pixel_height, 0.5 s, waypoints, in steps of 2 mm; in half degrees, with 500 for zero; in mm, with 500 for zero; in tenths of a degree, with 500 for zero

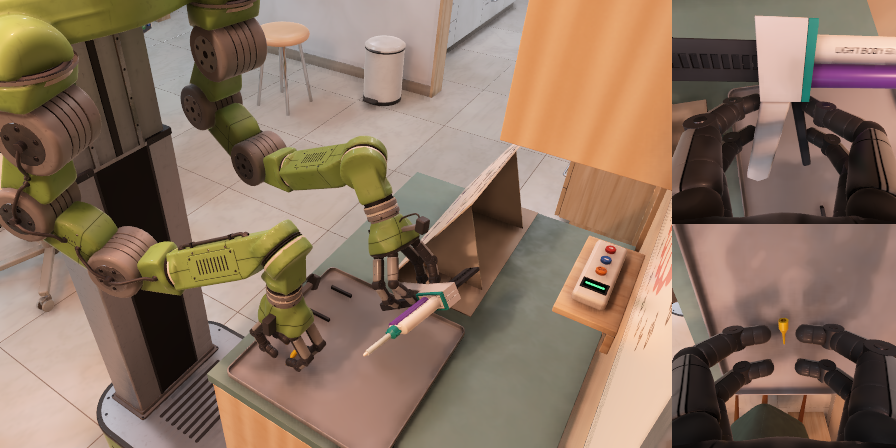R -82 812 655, -1 100 0, 83 1 -56, 20, tips 19 -18 131, 18 18 130, -18 18 130, -18 -18 130. L 144 715 711, 37 80 -48, -72 -8 -69, 34, tips 18 22 144, 18 -27 147, -18 -36 147, -18 30 145. Base. Camera 1597, 0 61 79, 100 0 0

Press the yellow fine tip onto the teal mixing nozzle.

R288362380500500500501t500500501i500501500m500501500r500499500 L413293442500500500485t500474487i498542480m498545482r498462484 B500500500
